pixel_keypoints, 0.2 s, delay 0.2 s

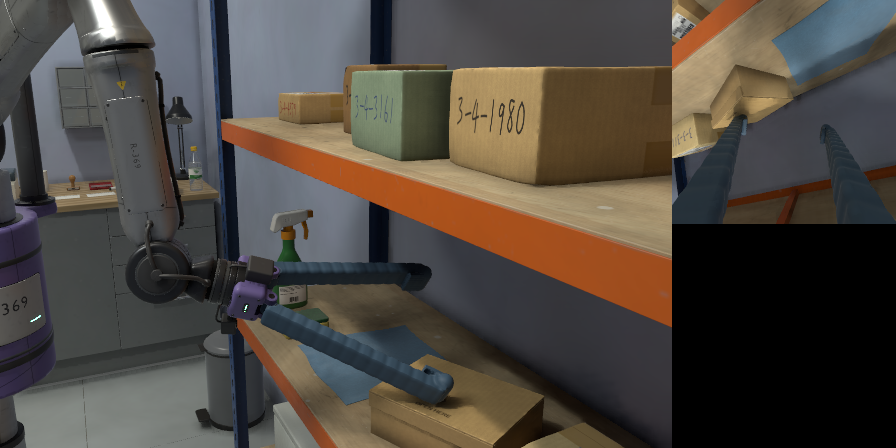R 145 160 922, 94 24 22, -2 -64 77, 190. Camera 528, -1 -97 -25

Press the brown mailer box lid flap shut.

R495599484582702482563545483
